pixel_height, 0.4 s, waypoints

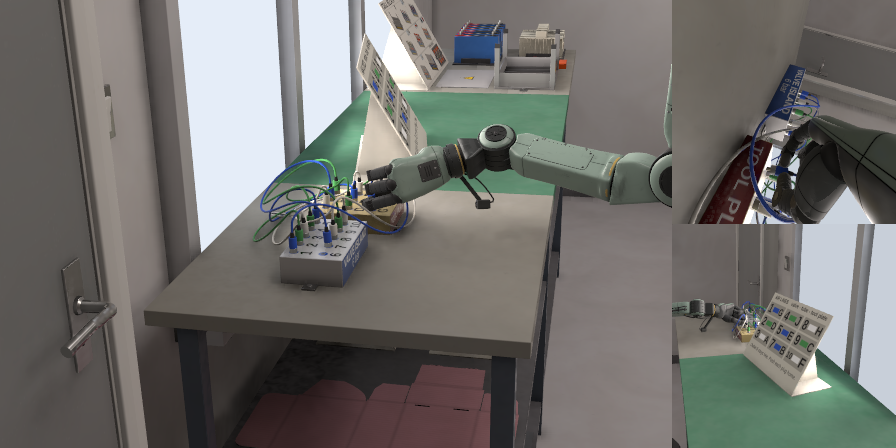R 39 605 1760, -77 36 53, -59 -7 -81, 0, tips 21 42 129, 28 67 132, 8 54 76, -14 52 68. Base. Camera 673, -1 35 94, 100 4 0

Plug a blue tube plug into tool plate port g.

R367196066500500500500t503518490i500482488m500500500r500500500 B500500500
